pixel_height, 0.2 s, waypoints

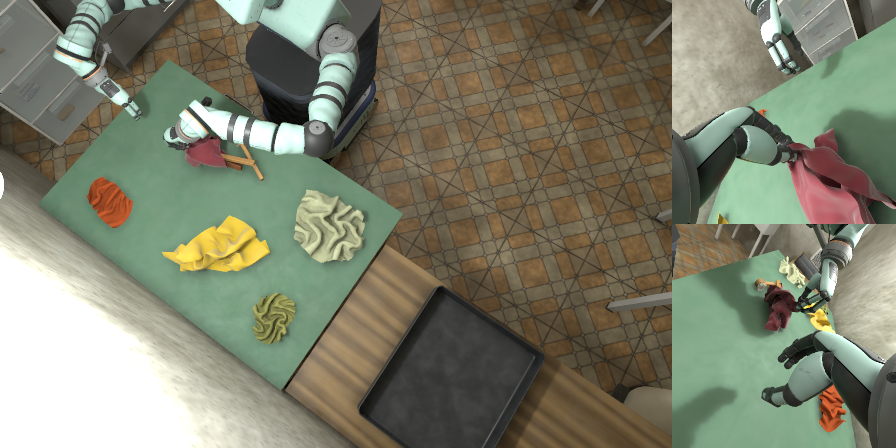R -603 1153 639, 0 100 0, 70 0 -71, 40, tips 13 13 105, 18 66 105, 3 66 105. L -442 1152 524, -1 100 0, 100 1 1, 0, tips 12 -33 106, 18 -42 106, 4 -43 105. Base. Camera 1245, -1 97 25, 100 1 0

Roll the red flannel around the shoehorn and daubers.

R130106093500500500499t500500500i500500500m500501500 L181145083500500500500t506462478i496525486m500512493 B500500500
